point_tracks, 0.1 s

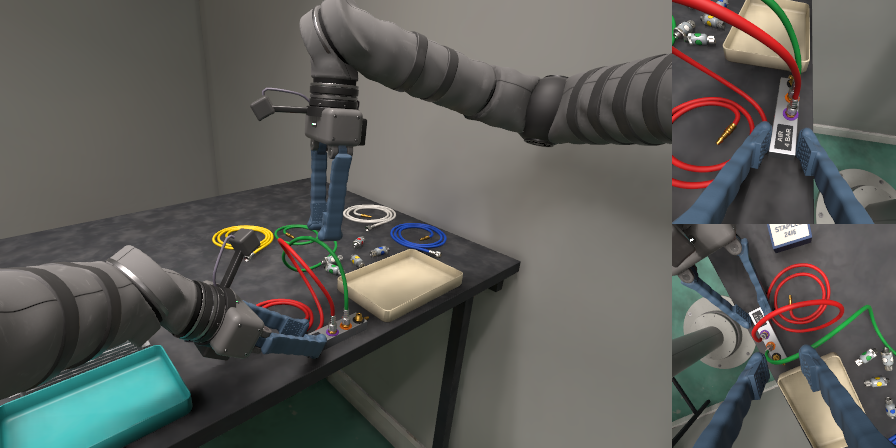R -16 1 584, -7 95 29, -36 -30 89, 34. L -43 159 573, 63 36 69, 61 32 -72, 27. Camera 396, 1 -92 -39
0: (329.8, 138.9, 0.549)
1: (330.3, 229.8, 0.561)
2: (317.8, 218.5, 0.608)
10: (236.5, 319.9, 0.491)
11: (314.2, 345.3, 0.557)
12: (295.7, 327.9, 0.590)

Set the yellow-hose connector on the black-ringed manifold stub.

0: (326.6, 121.6, 0.582)
1: (317.2, 207.4, 0.580)
2: (311.8, 200.7, 0.631)
10: (236.6, 320.0, 0.491)
11: (312.3, 343.5, 0.560)
12: (297.7, 329.7, 0.587)
